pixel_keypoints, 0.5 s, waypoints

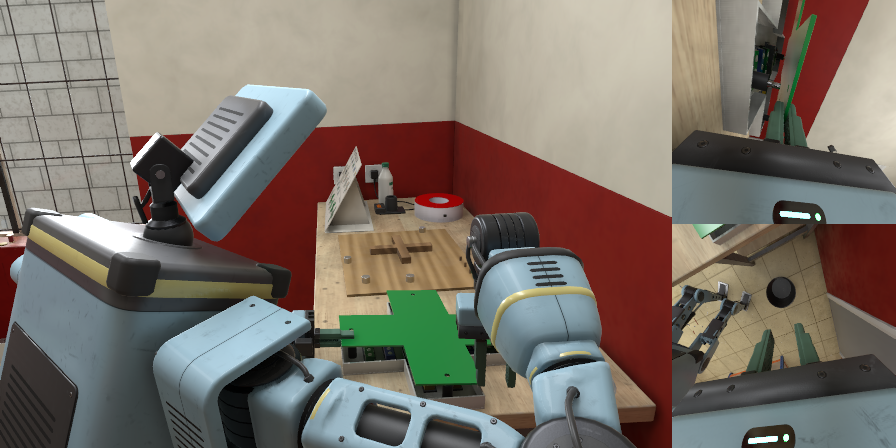R 228 218 695, 6 95 32, 99 -1 -16, 30. L 27 245 1046, 100 0 3, 1 -95 -31, 4. Base. Camera 635, -5 -95 -32

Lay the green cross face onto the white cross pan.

R662613500 L456674501512665501511676500 B500500500
